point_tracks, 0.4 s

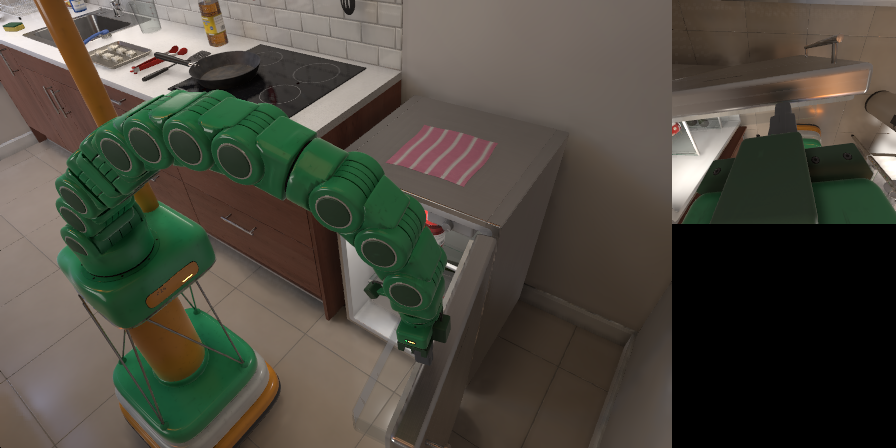R 156 235 777, 18 76 62, -44 63 -64, 0. Camera 1601, -9 -74 -67
0: (418.6, 312.2, 0.702)
1: (424.6, 350.3, 0.783)
2: (421.2, 359.5, 0.771)

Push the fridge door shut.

0: (460.9, 331.9, 0.681)
1: (463.0, 369.0, 0.762)
2: (460.0, 379.0, 0.749)
